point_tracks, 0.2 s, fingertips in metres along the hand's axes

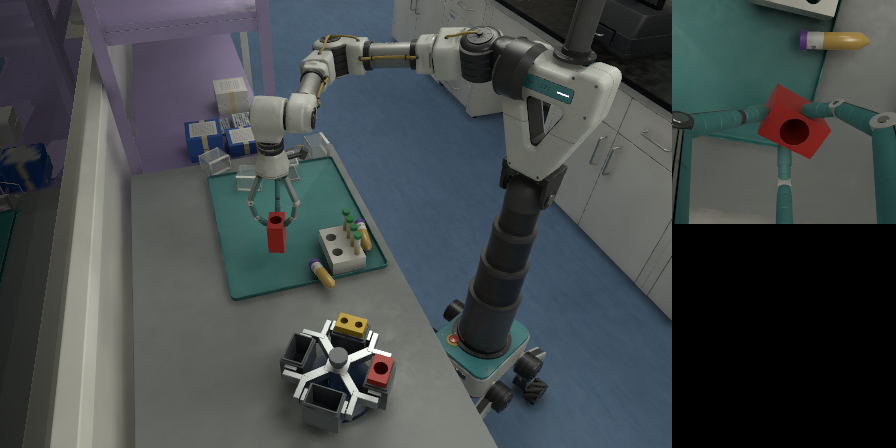R -150 -14 1303, -1 76 65, -2 65 -76, 39, tips 0 -24 198, 24 14 199, -23 14 199. Base. Camera 1054, 1 -75 -66
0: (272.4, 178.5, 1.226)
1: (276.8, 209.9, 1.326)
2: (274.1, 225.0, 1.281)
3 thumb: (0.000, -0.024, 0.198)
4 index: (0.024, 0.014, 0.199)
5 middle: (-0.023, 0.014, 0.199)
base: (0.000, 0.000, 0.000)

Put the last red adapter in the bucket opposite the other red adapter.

0: (276.9, 194.0, 1.172)
1: (281.3, 227.9, 1.266)
2: (278.2, 239.9, 1.232)
3 thumb: (0.000, -0.008, 0.193)
4 index: (-0.003, 0.002, 0.190)
5 middle: (0.002, 0.002, 0.190)
